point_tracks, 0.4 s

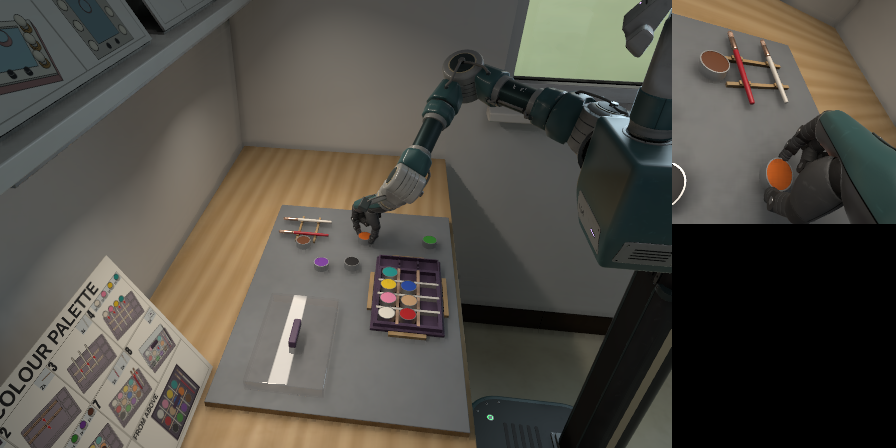R 74 28 1292, -1 82 57, -62 -46 64, 18, tips 15 23 124, 16 69 125, 6 44 72, -10 41 63, -21 39 57. Base. Camera 798, 1 -82 -57
0: (366.4, 193.7, 1.223)
1: (369.0, 237.3, 1.279)
2: (359.2, 230.3, 1.304)
3: (0.015, 0.023, 0.124)
4: (0.016, 0.069, 0.125)
5: (0.006, 0.044, 0.072)
6: (-0.010, 0.041, 0.063)
7: (-0.021, 0.039, 0.057)
base: (0.000, 0.000, 0.000)

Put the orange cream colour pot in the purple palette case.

0: (368.8, 186.8, 1.204)
1: (369.3, 230.0, 1.265)
2: (363.3, 225.8, 1.280)
3: (0.016, 0.039, 0.120)
4: (0.018, 0.054, 0.121)
5: (0.006, 0.044, 0.067)
6: (-0.010, 0.041, 0.059)
7: (-0.020, 0.039, 0.055)
